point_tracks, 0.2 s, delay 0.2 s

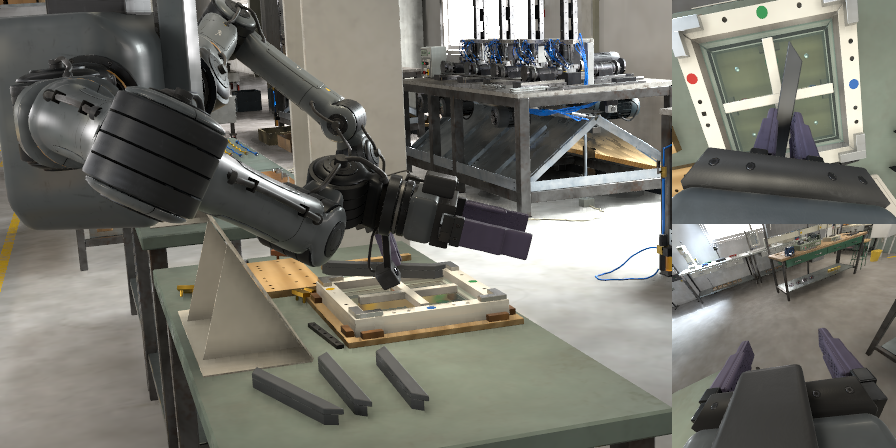R 202 11 1116, 97 23 -10, -15 21 -97, 94. L 111 68 1958, 34 93 17, -11 22 -97, 21. Base. Camera 575, -6 -98 -20
0: (411.1, 209.0, 1.127)
1: (514.8, 222.6, 1.171)
2: (517.8, 244.7, 1.060)
10: (371.4, 200.8, 1.937)
11: (391.0, 260.6, 1.938)
12: (392.2, 255.4, 1.977)
base: (0.000, 0.000, 0.000)

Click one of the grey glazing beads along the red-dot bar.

0: (411.0, 208.9, 1.128)
1: (514.8, 222.6, 1.171)
2: (517.7, 244.6, 1.061)
10: (374.2, 195.2, 2.021)
11: (396.7, 249.0, 2.041)
12: (394.6, 246.9, 2.060)
